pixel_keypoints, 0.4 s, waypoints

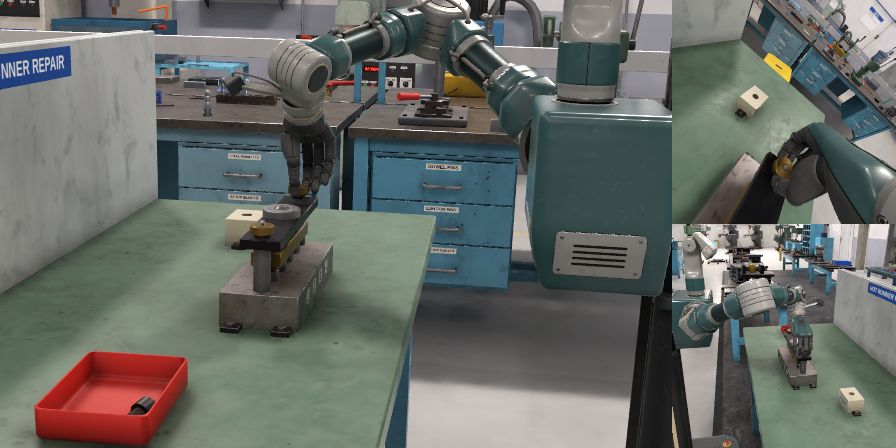R -63 -58 1499, -3 97 22, 10 -22 97, 23, tips 15 29 124, 21 66 125, 4 67 125, -12 61 122, -28 64 109. Base. Camera 450, 2 -97 -24

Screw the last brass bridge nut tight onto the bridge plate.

R462333501454447508467443495t500501500i500500500m500500500r500500500l500501500 B500500500
